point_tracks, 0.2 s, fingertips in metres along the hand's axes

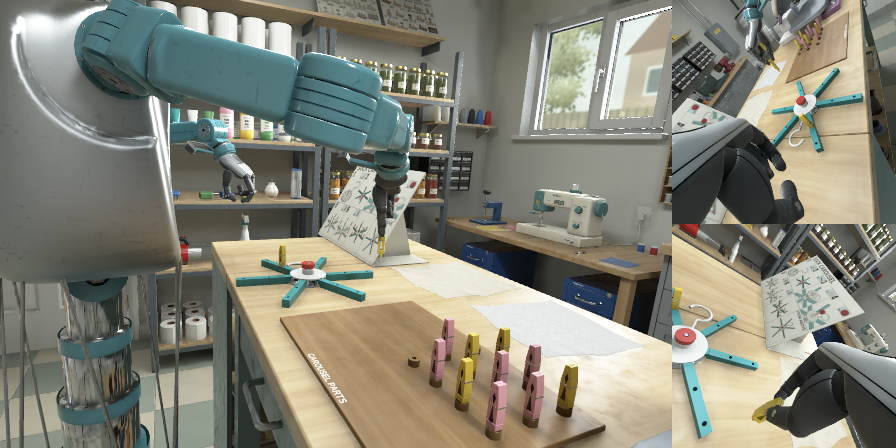R 98 11 833, -5 98 19, 22 -18 96, 0, tips 15 36 124, 16 57 125, 7 45 63. L -270 -57 1101, -5 98 19, -93 -12 35, 6, tips 17 -31 107, 18 -62 108, 6 -44 74. Base. Camera 316, 5 -98 -19
0: (385.4, 170.9, 0.810)
1: (380.8, 229.0, 0.824)
2: (381.8, 227.2, 0.843)
3 thumb: (0.015, 0.036, 0.124)
4 index: (0.016, 0.057, 0.125)
5 middle: (0.007, 0.045, 0.063)
10: (238.4, 159.0, 1.078)
11: (234.1, 202.1, 1.105)
12: (242.1, 203.0, 1.096)
13 thumb: (0.017, -0.031, 0.107)
14 index: (0.018, -0.062, 0.108)
15 middle: (0.006, -0.044, 0.074)
base: (0.000, 0.000, 0.000)

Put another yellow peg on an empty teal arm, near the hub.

0: (369.8, 168.9, 0.858)
1: (366.4, 223.8, 0.874)
2: (365.9, 222.0, 0.893)
3 thumb: (0.017, 0.052, 0.119)
4 index: (0.019, 0.042, 0.119)
10: (238.5, 159.1, 1.079)
11: (234.0, 202.2, 1.106)
12: (242.2, 203.1, 1.096)
